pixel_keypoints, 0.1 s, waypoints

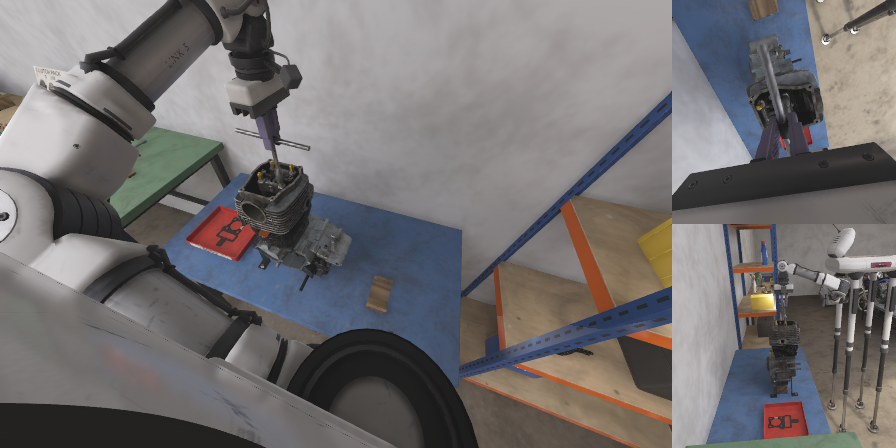R -133 -172 468, 0 64 77, -41 70 -58, 13. Base. Head 21 50. Camera 795, 0 -64 -77

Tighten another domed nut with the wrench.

R420281511438375501433381517 B500500500 E501500
